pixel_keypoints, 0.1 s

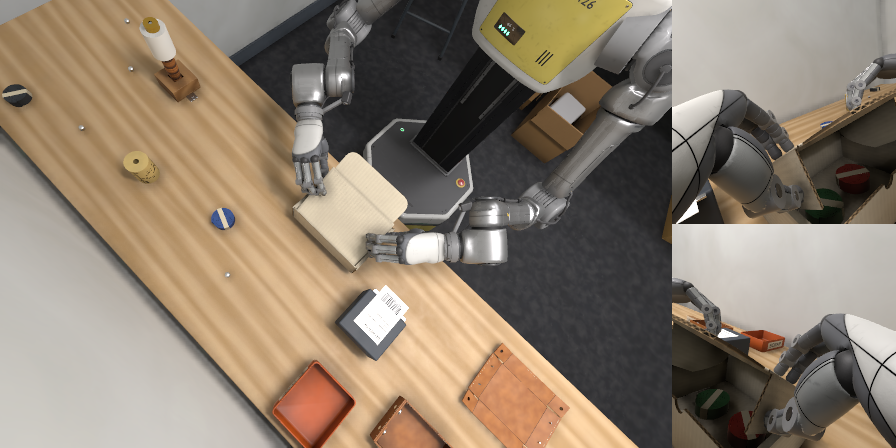R -32 -98 774, 21 77 61, -26 64 -72, 39, tips 14 23 135, 25 78 136, 6 78 135, -11 78 132. L 102 32 756, -68 -9 73, 73 -17 66, 38, tips 14 -24 134, 25 -78 136, 6 -78 136, -11 -78 131. Base. Camera 825, 14 -27 -95

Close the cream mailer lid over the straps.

R474371515490430510484447518t500501500i500499500m500499500 L585528515549515511535521518t500499500i500502500m500501500r500500500 B500500500
